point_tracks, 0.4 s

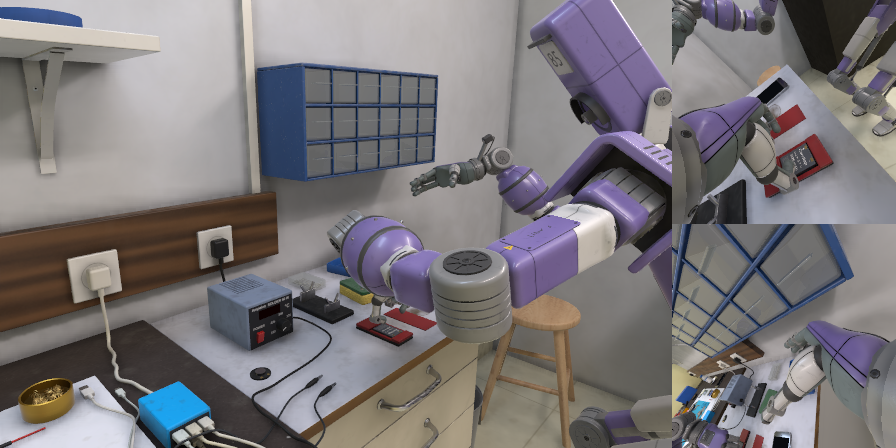R 263 -107 1226, -60 46 -65, -75 -5 66, 96, tips 15 -12 123, 21 106 124, 4 106 125, -13 107 122. L 115 192 914, 1 97 24, -70 18 -69, 32, tips 16 -14 109, 15 -80 109, 6 -43 72, -10 -40 65. Camera 1180, -1 -97 -24
0: (450.7, 166.7, 1.304)
1: (451.4, 183.3, 1.188)
2: (413.2, 183.8, 1.264)
3: (0.015, -0.012, 0.123)
4: (0.021, 0.106, 0.124)
5: (0.004, 0.106, 0.125)
6: (-0.013, 0.107, 0.122)
10: (392.7, 261.7, 0.885)
11: (383.4, 322.1, 0.896)
12: (399.3, 313.8, 0.932)
13: (0.016, -0.014, 0.109)
14: (0.015, -0.080, 0.109)
15: (0.006, -0.043, 0.072)
16: (-0.010, -0.040, 0.065)

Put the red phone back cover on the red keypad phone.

0: (450.6, 166.7, 1.305)
1: (451.4, 183.2, 1.188)
2: (413.2, 183.8, 1.264)
10: (408.5, 253.2, 0.930)
11: (399.3, 311.0, 0.940)
12: (414.0, 303.4, 0.977)
14: (0.015, -0.079, 0.109)
15: (0.006, -0.043, 0.074)
